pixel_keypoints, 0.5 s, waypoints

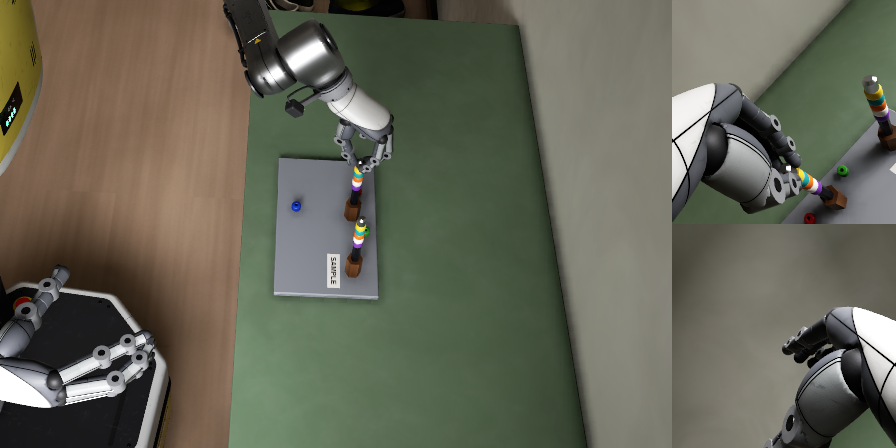R -241 86 1015, 64 -63 44, 77 57 -29, 104, tips 9 -10 133, 25 112 135, 7 113 135, -11 113 131. L 40 -105 1675, -9 58 81, -96 -27 9, 4, tips 17 -39 133, 25 -59 135, 6 -61 135, -11 -43 68. Base. Camera 1444, 9 -59 -80

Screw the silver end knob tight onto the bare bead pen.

R171746500222570500306677500 L531331501522397503525410498t501488496i499506498m500506498r500499494 B500500500
